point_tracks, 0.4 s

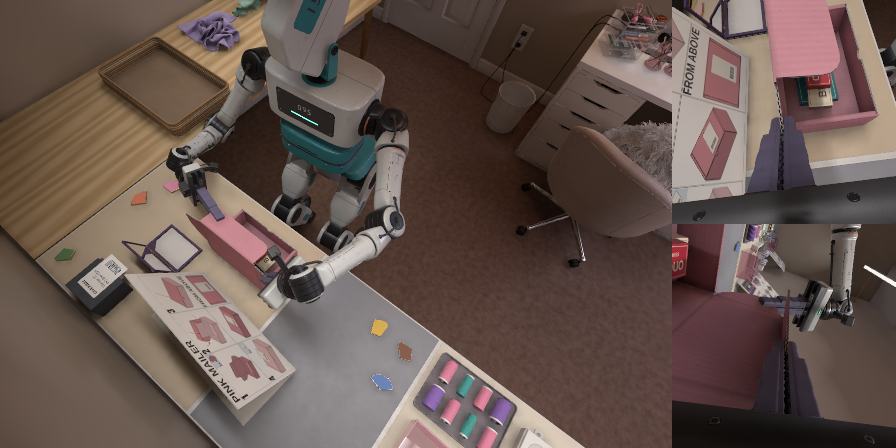R -326 -17 1039, 61 69 -40, 17 -60 -78, 2. L -188 148 999, -49 8 87, 62 -67 41, 2. Base. Camera 1132, 6 -48 -88
0: (198.3, 188.7, 1.086)
1: (218.4, 219.2, 1.047)
2: (217.8, 214.3, 1.030)
10: (281.2, 280.5, 0.895)
11: (267.7, 275.2, 1.004)
12: (262.0, 281.2, 0.995)
base: (0.000, 0.000, 0.000)

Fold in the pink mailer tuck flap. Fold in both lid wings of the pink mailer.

0: (198.6, 189.7, 1.090)
1: (218.4, 219.7, 1.048)
2: (218.2, 215.0, 1.034)
10: (281.1, 280.4, 0.895)
11: (267.6, 275.4, 1.003)
12: (262.4, 280.9, 0.995)
